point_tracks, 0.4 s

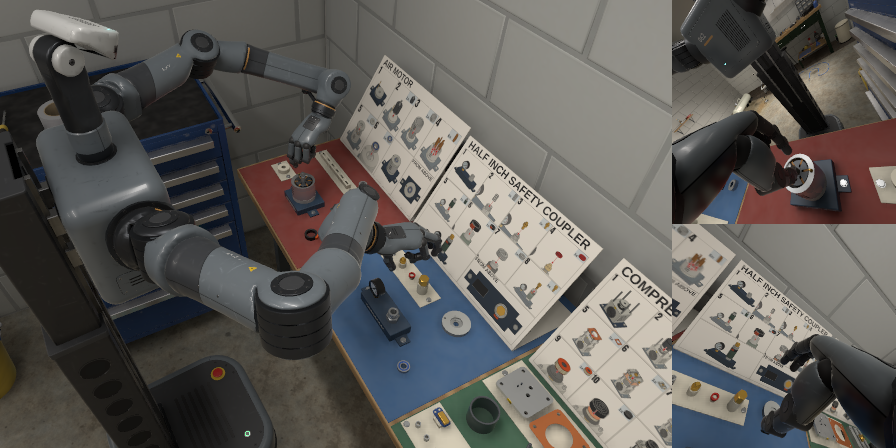R 164 70 1142, 33 59 74, 91 -41 -7, 78, tips 17 -1 123, 28 94 125, 6 94 125, -13 40 67. L -91 -170 1436, -7 74 66, 58 -51 63, 9, tips 17 -29 124, 25 -65 125, 6 -44 75, -13 -40 67. Base. Camera 1861, 0 -70 -71
0: (397.7, 222.5, 1.053)
1: (390.2, 264.7, 1.145)
2: (431.9, 246.1, 1.138)
3: (0.017, -0.001, 0.123)
4: (0.028, 0.094, 0.125)
5: (0.006, 0.094, 0.125)
6: (-0.013, 0.040, 0.067)
10: (302.4, 121.5, 1.357)
11: (304.6, 157.8, 1.445)
12: (297.9, 162.5, 1.427)
13: (0.017, -0.029, 0.124)
14: (0.025, -0.065, 0.125)
15: (0.006, -0.044, 0.075)
16: (-0.013, -0.040, 0.067)
base: (0.000, 0.000, 0.000)

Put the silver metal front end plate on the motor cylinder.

0: (397.8, 222.6, 1.053)
1: (390.2, 264.8, 1.145)
2: (432.0, 246.2, 1.138)
10: (300.3, 113.8, 1.327)
11: (305.1, 150.7, 1.417)
12: (296.5, 154.9, 1.403)
14: (0.025, -0.064, 0.125)
16: (-0.013, -0.040, 0.066)
